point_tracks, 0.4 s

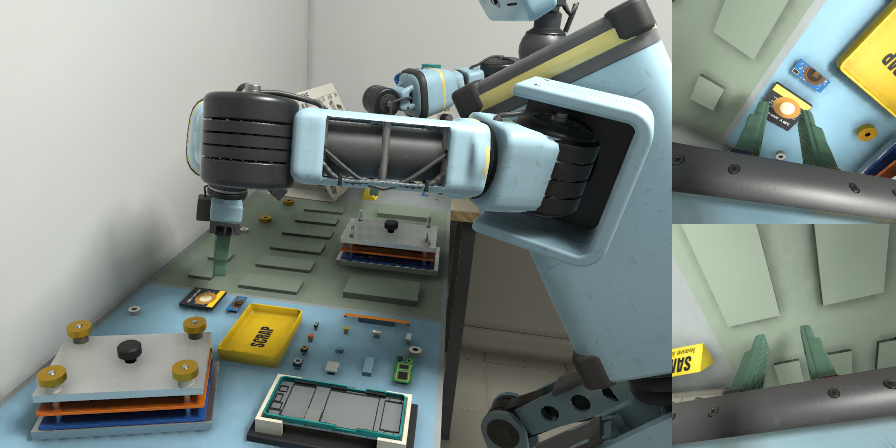R 97 -88 1356, -3 94 35, -21 33 -92, 36. L -194 66 929, -16 93 32, 19 34 -92, 33. Base. Camera 1221, 3 -94 -35
0: (377.9, 138.1, 1.314)
1: (376.5, 183.8, 1.381)
2: (373.3, 190.0, 1.330)
10: (226.2, 194.0, 0.891)
11: (219.0, 269.0, 0.905)
12: (218.9, 256.0, 0.954)
base: (0.000, 0.000, 0.000)

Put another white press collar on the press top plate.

10: (163.1, 207.7, 0.857)
11: (149.5, 283.3, 0.875)
12: (162.7, 269.1, 0.925)
